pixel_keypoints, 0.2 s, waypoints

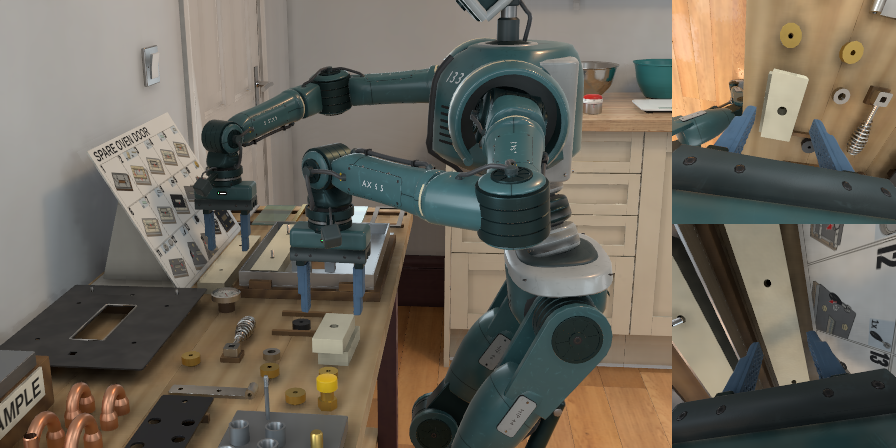R -207 38 1700, 2 96 28, -99 -2 15, 56. L -6 119 1306, 2 96 29, -98 -4 20, 67. Base. Camera 558, -2 -96 -28

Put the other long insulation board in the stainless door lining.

R392455507413545507377543507 L493502500 B500500500
